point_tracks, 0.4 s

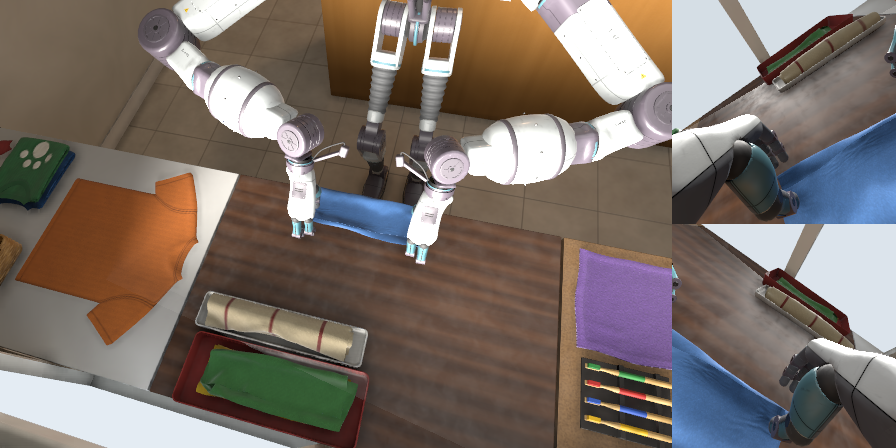R -64 -21 1126, 10 30 95, -24 93 -27, 50, tips 21 22 153, 30 93 155, 6 93 155. L 209 35 1080, 10 31 94, 24 -93 28, 50, tips 22 -23 154, 30 -94 154, 6 -93 155. Base. Camera 1812, -7 -45 -89
0: (303.2, 199.0, 1.012)
1: (314.4, 203.1, 1.136)
2: (307.6, 227.5, 1.116)
3: (0.021, 0.022, 0.153)
4: (0.030, 0.093, 0.155)
5: (0.006, 0.093, 0.155)
10: (421.2, 222.0, 0.967)
11: (419.4, 223.9, 1.090)
12: (414.3, 249.6, 1.071)
13: (0.022, -0.023, 0.154)
14: (0.030, -0.094, 0.154)
15: (0.006, -0.093, 0.155)
base: (0.000, 0.000, 0.000)

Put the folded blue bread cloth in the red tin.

0: (301.7, 200.9, 1.004)
1: (311.9, 210.5, 1.126)
2: (304.4, 234.1, 1.099)
10: (421.0, 224.1, 0.958)
11: (418.1, 231.8, 1.080)
12: (413.3, 256.9, 1.053)
14: (0.030, -0.093, 0.155)
15: (0.006, -0.093, 0.154)
